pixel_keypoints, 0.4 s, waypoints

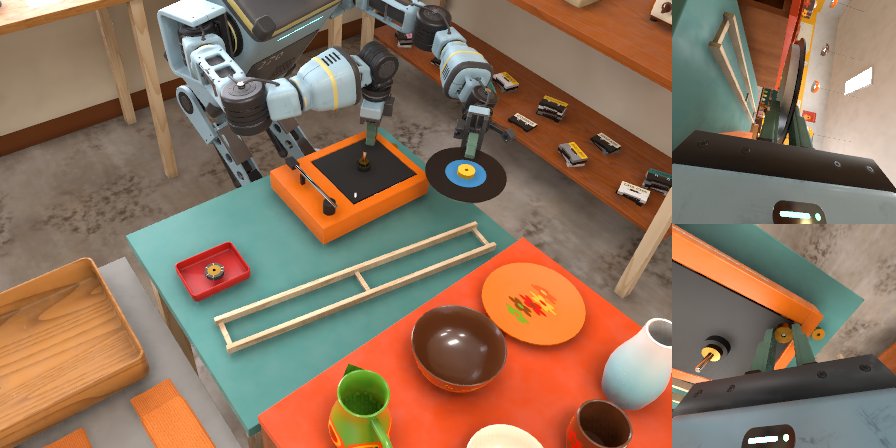R 88 -215 1535, -3 69 72, 24 -70 67, 23. L 297 -148 1401, -27 69 -67, 3 -69 -73, 13. Camera 1030, 3 -69 -72

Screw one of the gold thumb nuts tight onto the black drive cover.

R538306500531369507538366492 L637352500632393503630404496
